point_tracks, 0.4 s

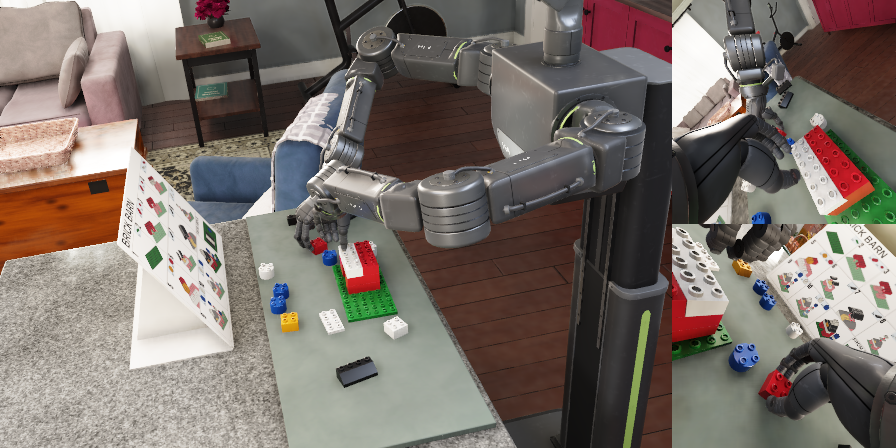R -41 40 1585, 10 86 50, -85 33 -42, 29, tips 13 18 104, 20 60 105, 5 60 105, -8 34 55, -18 32 50. L 12 32 1427, 13 85 51, 17 49 -85, 22, tips 13 -22 104, 18 -57 105, 3 -57 105, -10 -58 102, -23 -59 92. Base. Camera 853, -9 -86 -50
0: (310.2, 192.9, 1.525)
1: (325.8, 237.4, 1.595)
2: (306.8, 245.0, 1.574)
3: (0.013, 0.018, 0.104)
4: (0.020, 0.060, 0.105)
5: (0.005, 0.060, 0.105)
6: (-0.008, 0.034, 0.055)
7: (-0.018, 0.032, 0.050)
10: (333.3, 186.3, 1.366)
11: (343.1, 244.9, 1.409)
12: (339.3, 234.0, 1.445)
13: (0.013, -0.022, 0.104)
14: (0.018, -0.057, 0.105)
15: (0.003, -0.057, 0.105)
16: (-0.010, -0.058, 0.102)
17: (-0.023, -0.059, 0.092)
base: (0.000, 0.000, 0.000)

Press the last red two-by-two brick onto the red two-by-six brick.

0: (315.0, 175.3, 1.482)
1: (327.6, 223.3, 1.547)
2: (314.9, 227.9, 1.536)
3: (0.018, 0.059, 0.085)
4: (0.018, 0.039, 0.098)
5: (0.005, 0.040, 0.097)
6: (-0.008, 0.034, 0.052)
7: (-0.017, 0.033, 0.046)
10: (297.2, 222.6, 1.308)
11: (306.1, 286.9, 1.339)
12: (303.4, 268.0, 1.396)
13: (0.013, -0.010, 0.104)
14: (0.018, -0.068, 0.105)
15: (0.003, -0.068, 0.105)
16: (-0.010, -0.069, 0.102)
17: (-0.023, -0.070, 0.092)
